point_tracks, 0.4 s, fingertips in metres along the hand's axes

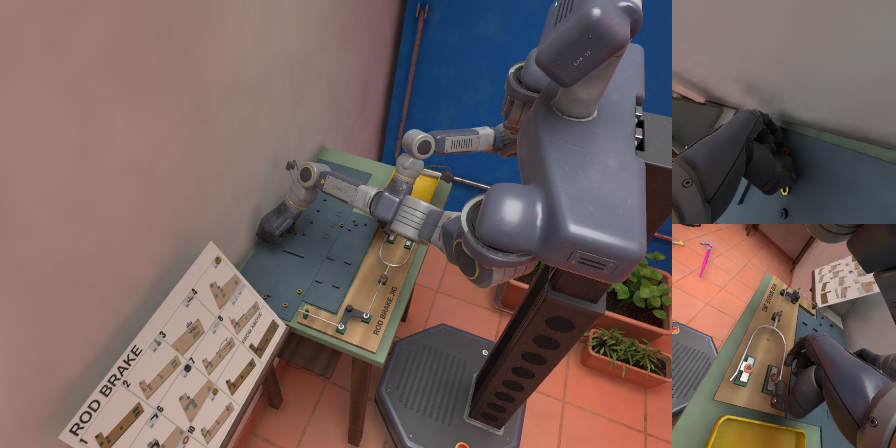R 157 10 1248, -1 65 76, -55 63 -55, 13, tips 18 27 107, 18 67 108, 7 43 74, -10 40 66, -22 39 59. L -165 40 1292, -1 65 76, 90 -33 30, 13, tips 18 -27 106, 18 -66 107, 7 -44 74, -10 -40 66, -22 -39 60. Base. Camera 1005, 0 -65 -76
0: (397.4, 196.2, 1.157)
1: (395.4, 222.9, 1.257)
2: (389.6, 230.6, 1.239)
3 thumb: (0.018, 0.027, 0.107)
4 index: (0.018, 0.067, 0.108)
5 middle: (0.007, 0.043, 0.074)
6 ring: (-0.010, 0.040, 0.066)
7 little: (-0.022, 0.039, 0.059)
10: (272.9, 208.2, 1.201)
11: (282.1, 235.0, 1.297)
12: (271.4, 238.9, 1.287)
13 thumb: (0.018, -0.027, 0.106)
14 index: (0.018, -0.066, 0.107)
15 middle: (0.007, -0.044, 0.074)
16 ring: (-0.010, -0.040, 0.066)
17 little: (-0.022, -0.039, 0.060)
base: (0.000, 0.000, 0.000)

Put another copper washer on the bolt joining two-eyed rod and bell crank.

0: (397.5, 196.2, 1.157)
1: (395.5, 222.9, 1.257)
2: (389.7, 230.6, 1.239)
5 middle: (0.007, 0.043, 0.073)
7 little: (-0.021, 0.039, 0.059)
10: (273.1, 208.7, 1.203)
11: (281.5, 235.8, 1.298)
12: (272.5, 239.1, 1.290)
13 thumb: (0.018, -0.032, 0.107)
14 index: (0.018, -0.062, 0.108)
16 ring: (-0.010, -0.041, 0.065)
